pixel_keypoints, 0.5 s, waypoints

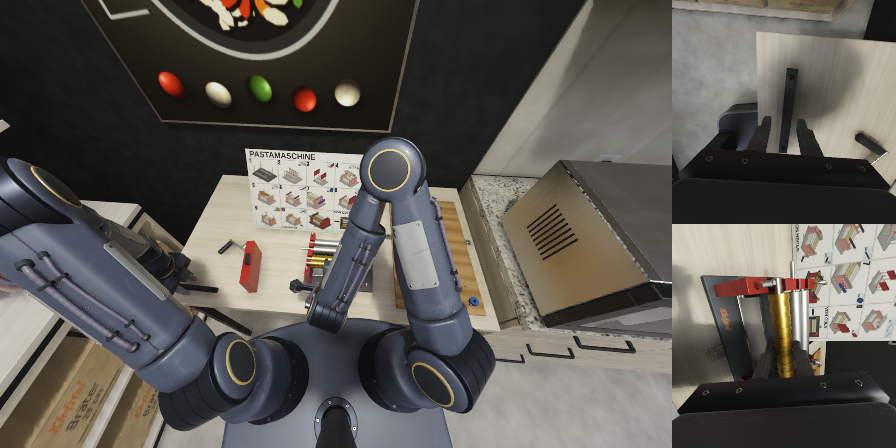R -5 128 684, 6 -26 96, 5 -96 -26, 24. L -471 196 717, 0 58 82, 10 -81 57, 36. Base. Head -3 55. Camera 1596, 0 -57 -82

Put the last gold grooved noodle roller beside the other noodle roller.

R494594515497567508497559517 L330567500 B500500500 E500500
